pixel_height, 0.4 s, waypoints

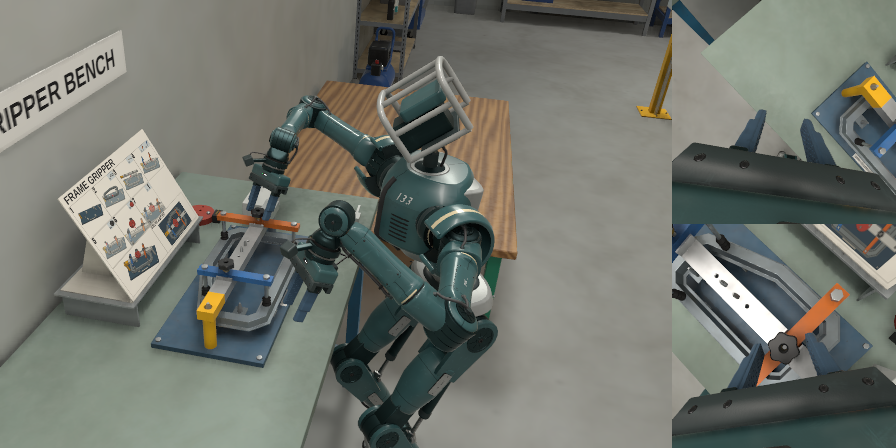R -171 916 1580, -30 91 -30, -71 0 71, 58. L -44 827 1049, -37 92 -16, -40 0 92, 49. Base. Camera 1086, 2 51 86, 100 -5 0

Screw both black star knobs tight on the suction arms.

R257210170506500494500 L288299260501497497500 B500500500
